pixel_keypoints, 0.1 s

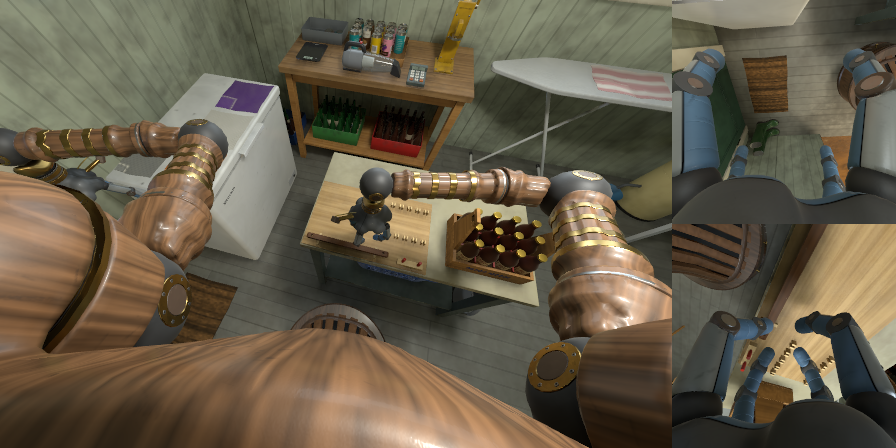R 111 27 803, 4 44 90, 54 -77 35, 50, tips 0 -35 179, 35 0 178, 0 35 179, -35 0 179. L -739 -40 749, 0 47 88, 90 -39 21, 195, tips 0 110 179, 110 0 179, 0 -110 179, -110 0 179. Base. Camera 883, 0 -46 -89

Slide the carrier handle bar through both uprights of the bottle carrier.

R520488527513519527523503519t500501500i500500500m500500500r499501501 L244449499314463499244500500 B500500500
